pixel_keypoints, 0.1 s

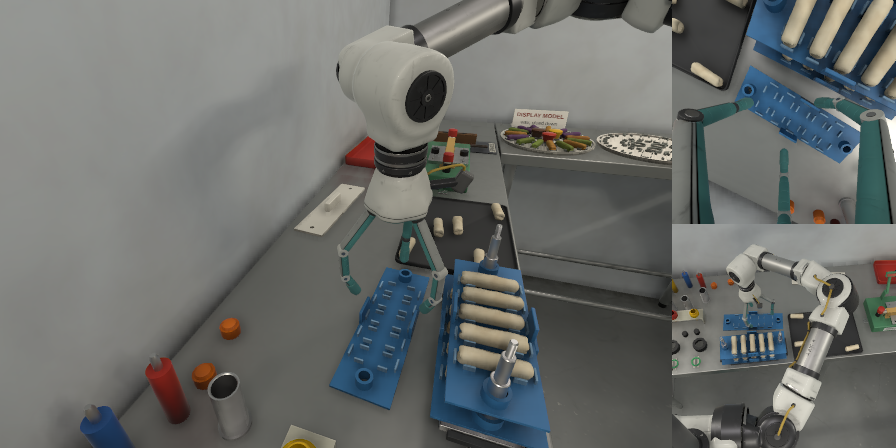R 90 91 524, 7 78 62, -39 59 -70, 105, tips 0 -59 199, 51 29 199, -51 29 199. Base. Camera 414, -2 -86 -52

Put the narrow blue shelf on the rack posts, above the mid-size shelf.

R560499506567548507545638502t500500500i500501500m500500500 B500500500
